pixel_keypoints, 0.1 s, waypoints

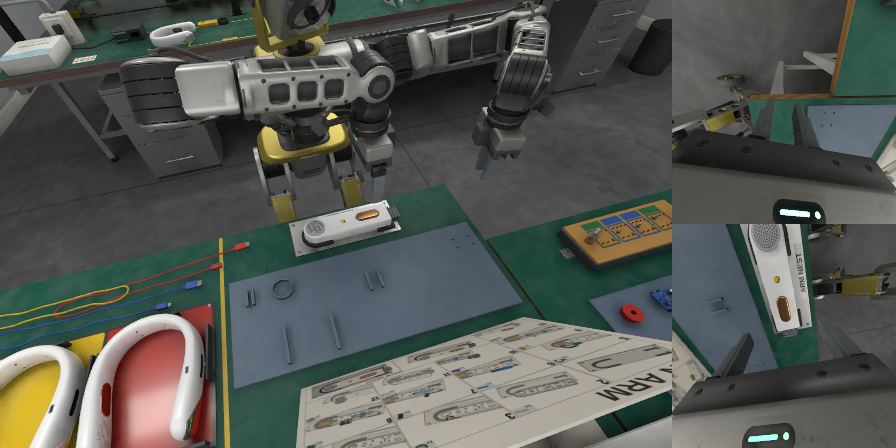R 65 -89 627, 6 63 77, -26 -74 62, 90. L 326 -119 681, 6 63 77, 1 77 -63, 26. Base. Camera 1325, -6 -63 -77

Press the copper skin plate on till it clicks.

done
